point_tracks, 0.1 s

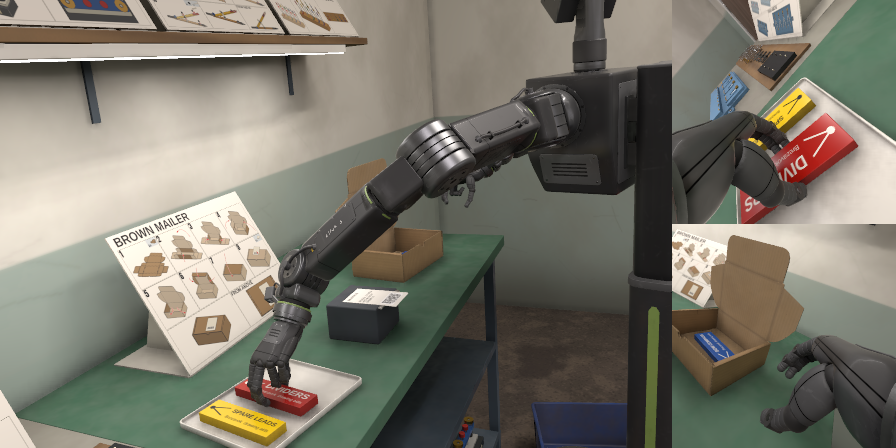R 351 -64 1756, -23 96 -13, -95 -20 23, 45, tips 12 10 104, 20 68 105, 5 69 105, -8 34 56, -18 33 50. L -104 277 999, 9 97 24, 58 -24 78, 39, tips 13 -12 104, 20 -64 105, 5 -64 105, -8 -34 49, -18 -34 44. Base. Camera 517, -9 -97 -24
0: (464.2, 161.8, 1.772)
1: (467.1, 203.2, 1.749)
2: (444.6, 199.0, 1.764)
3: (0.012, 0.010, 0.104)
4: (0.020, 0.068, 0.105)
5: (0.005, 0.069, 0.105)
6: (-0.008, 0.034, 0.056)
7: (-0.018, 0.033, 0.050)
10: (263.5, 323.2, 0.971)
11: (283.8, 382.6, 1.022)
12: (260.1, 399.1, 0.976)
13: (0.013, -0.012, 0.104)
14: (0.020, -0.064, 0.105)
15: (0.005, -0.064, 0.105)
16: (-0.008, -0.034, 0.049)
17: (-0.018, -0.034, 0.044)
base: (0.000, 0.000, 0.000)

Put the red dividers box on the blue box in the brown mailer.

0: (464.2, 161.7, 1.772)
1: (467.2, 203.2, 1.749)
2: (444.6, 199.0, 1.764)
4: (0.019, 0.068, 0.105)
6: (-0.008, 0.034, 0.055)
7: (-0.018, 0.033, 0.049)
10: (262.1, 310.8, 0.967)
11: (279.8, 373.0, 1.012)
12: (261.8, 385.1, 0.978)
13: (0.015, -0.034, 0.100)
14: (0.019, -0.053, 0.103)
15: (0.005, -0.053, 0.102)
16: (-0.008, -0.035, 0.048)
